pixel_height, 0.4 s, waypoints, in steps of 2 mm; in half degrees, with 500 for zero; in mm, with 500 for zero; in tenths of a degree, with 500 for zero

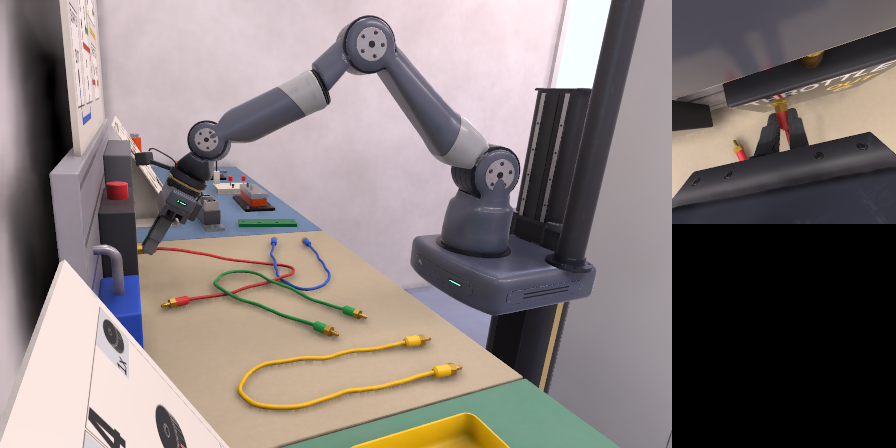R -328 280 766, -45 87 -21, -42 0 91, 14. Base. Camera 1209, 2 27 96, 100 -7 0

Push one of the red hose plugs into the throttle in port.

R150242466500500500517 B500500500
